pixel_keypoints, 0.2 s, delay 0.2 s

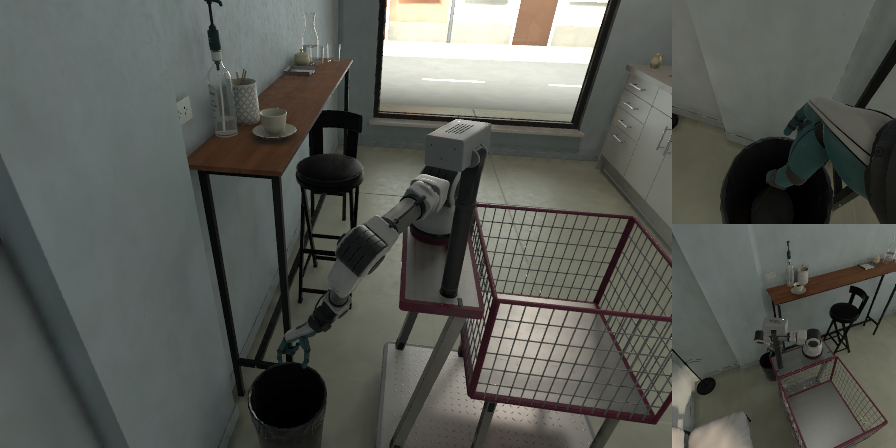R -142 448 1386, -13 99 10, -98 -14 10, 42, tips 15 8 124, 15 86 125, 6 43 74, -10 40 66. Camera 1633, 1 -85 -53

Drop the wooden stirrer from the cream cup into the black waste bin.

R465642498471699498449693499t500500500i500500500m500500499r500500500
